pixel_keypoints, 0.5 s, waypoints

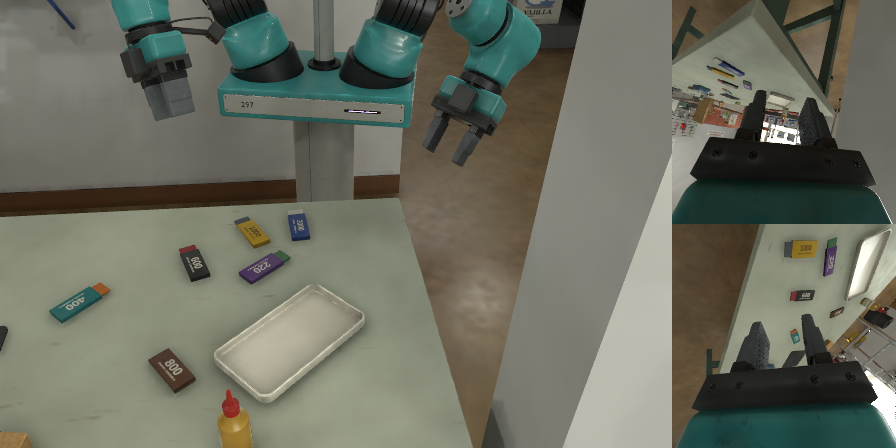R -245 -173 900, 24 94 25, 66 3 -75, 42. L 171 -116 933, -46 88 13, 78 47 -42, 42. Camera 1421, -1 -81 -59

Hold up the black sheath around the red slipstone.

R314248471324376466355366482 L623304492594418513564387460
